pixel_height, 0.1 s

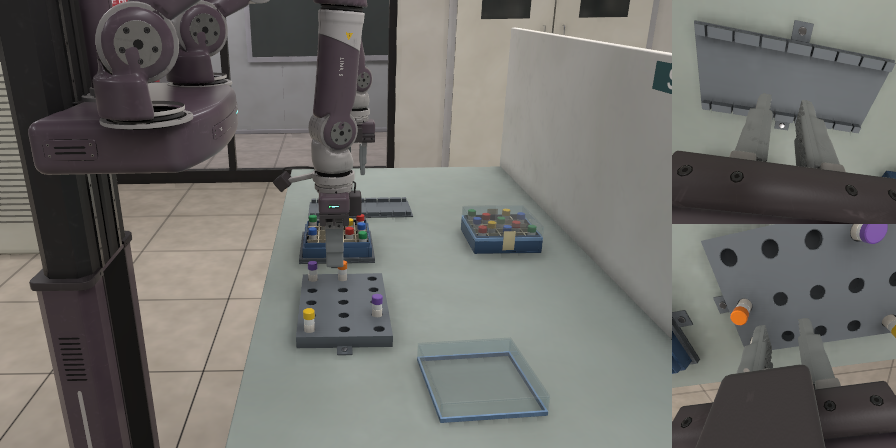R -8 421 955, 0 100 1, 1 1 -100, 29. L 42 405 1453, -1 100 -1, 100 1 0, 26. Base. Camera 510, -1 35 93, 100 1 0

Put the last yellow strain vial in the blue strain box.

R323269088499500500500 L354168106500500500500
